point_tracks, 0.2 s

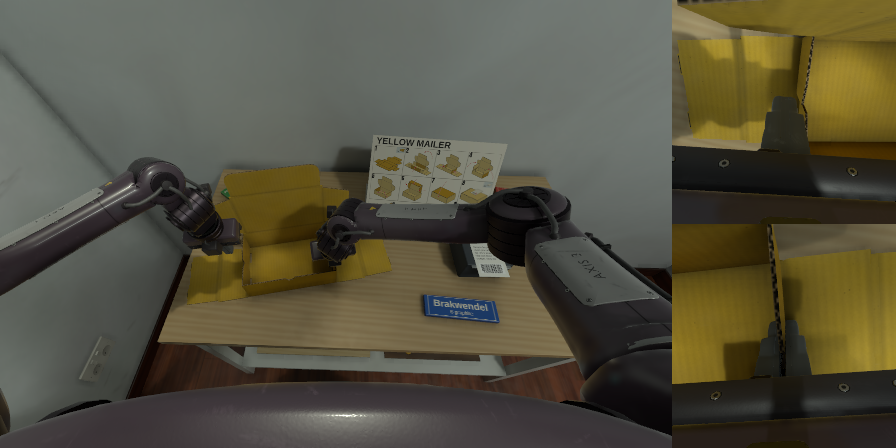R -16 82 802, -7 20 98, 99 -13 10, 2. L -273 63 702, -1 43 90, 99 -10 6, 0. Base. Head 0 54. Camera 719, 0 -58 -81
0: (332.2, 246.5, 0.685)
1: (325.8, 252.0, 0.801)
2: (333.4, 250.9, 0.804)
10: (208.0, 228.3, 0.593)
11: (231.3, 247.4, 0.702)
12: (223.2, 248.2, 0.701)
base: (0.000, 0.000, 0.000)
head: (0.001, 0.949)

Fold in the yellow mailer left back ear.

0: (333.3, 249.8, 0.693)
1: (327.5, 254.6, 0.810)
2: (334.2, 253.6, 0.812)
10: (187.2, 225.4, 0.596)
11: (213.8, 251.4, 0.696)
12: (205.8, 252.1, 0.696)
head: (0.002, 0.950)
